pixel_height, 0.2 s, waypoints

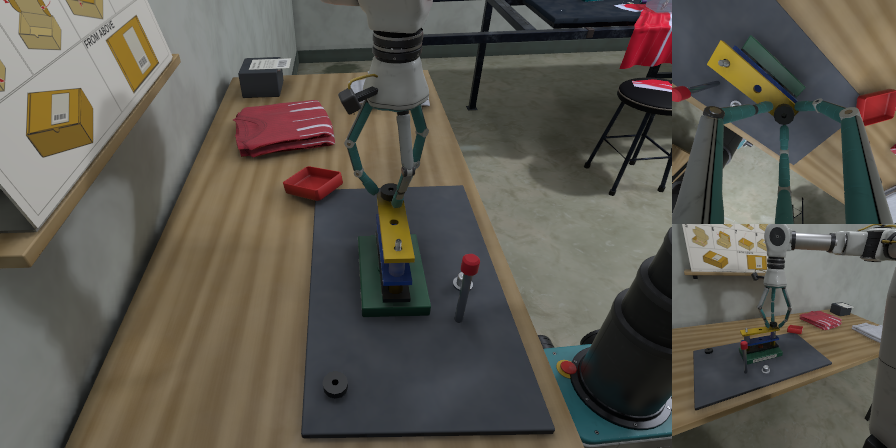R 68 399 552, 1 100 0, -20 1 98, 39, tips 0 -26 200, 22 13 199, -22 13 199. Camera 542, -2 64 77, 100 4 0

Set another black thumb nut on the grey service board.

R391189144500581500501t500500500i501500500m500500500
